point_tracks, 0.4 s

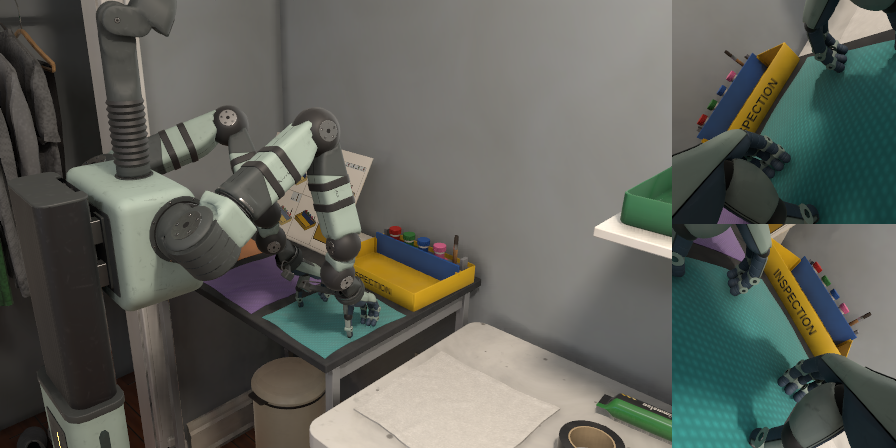R 49 229 1409, 1 93 37, 55 -31 77, 50, tips 12 8 105, 17 70 105, 3 70 105, -10 70 102. L -55 183 1522, 0 92 39, -88 19 -43, 50, tips 12 -7 104, 18 -69 105, 3 -70 105, -10 -70 102. Base. Camera 757, 0 -93 -38
0: (356.7, 277.3, 1.365)
1: (348.3, 332.3, 1.382)
2: (364.8, 318.6, 1.436)
3: (0.012, 0.008, 0.105)
4: (0.017, 0.070, 0.105)
5: (0.003, 0.070, 0.105)
6: (-0.010, 0.070, 0.102)
10: (311.3, 254.1, 1.475)
11: (299.1, 302.2, 1.506)
12: (325.0, 295.3, 1.537)
13: (0.012, -0.007, 0.104)
14: (0.018, -0.069, 0.105)
15: (0.003, -0.070, 0.105)
16: (-0.010, -0.070, 0.102)
base: (0.000, 0.000, 0.000)

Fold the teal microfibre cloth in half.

0: (356.8, 278.5, 1.365)
1: (352.0, 330.3, 1.394)
2: (361.2, 322.8, 1.424)
3: (0.014, 0.030, 0.101)
4: (0.017, 0.057, 0.104)
5: (0.003, 0.063, 0.104)
6: (-0.010, 0.063, 0.102)
10: (311.2, 255.3, 1.476)
11: (305.6, 301.6, 1.515)
12: (318.8, 298.1, 1.531)
13: (0.014, -0.032, 0.101)
14: (0.018, -0.055, 0.104)
15: (0.003, -0.062, 0.104)
16: (-0.010, -0.062, 0.102)
